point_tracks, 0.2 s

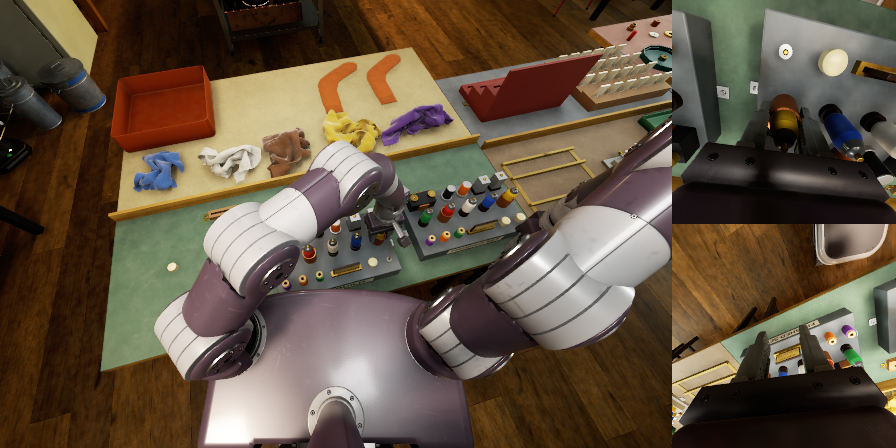R 449 64 684, 1 46 89, -100 1 0, 41. L 132 36 857, -1 47 88, -96 24 -13, 39. Base. Head 0 62. Camera 866, 0 -47 -88
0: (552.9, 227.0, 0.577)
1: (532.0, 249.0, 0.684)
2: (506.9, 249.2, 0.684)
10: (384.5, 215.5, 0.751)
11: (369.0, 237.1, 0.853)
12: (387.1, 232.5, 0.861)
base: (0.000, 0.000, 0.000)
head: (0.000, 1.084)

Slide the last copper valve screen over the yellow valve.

0: (552.9, 226.9, 0.578)
1: (532.0, 249.0, 0.684)
2: (506.9, 249.2, 0.684)
10: (383.9, 217.1, 0.756)
11: (370.0, 238.0, 0.858)
12: (384.9, 234.2, 0.865)
base: (0.000, 0.000, 0.001)
head: (-0.002, 1.084)
